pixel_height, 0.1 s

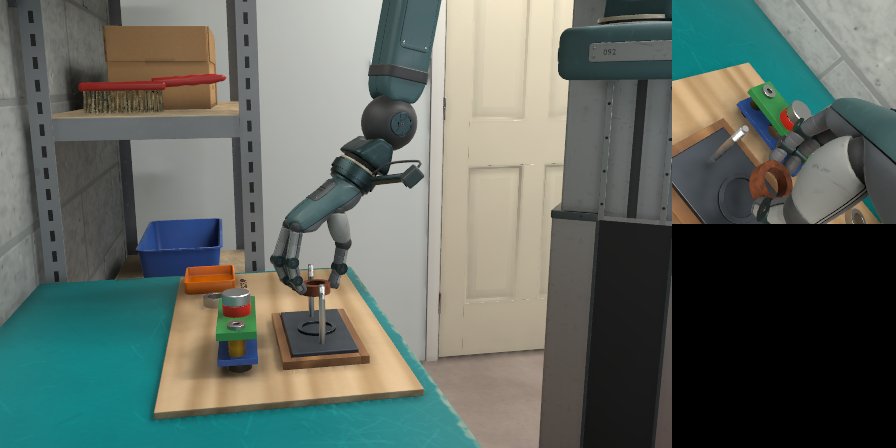R -31 257 855, -2 100 -1, -92 -2 -38, 34, tips 15 21 124, 24 69 125, 6 70 125. Base. Camera 350, 0 21 98, 100 1 0

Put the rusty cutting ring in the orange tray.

R306251129500504500485t500506499i499497499m500498500 B500500500
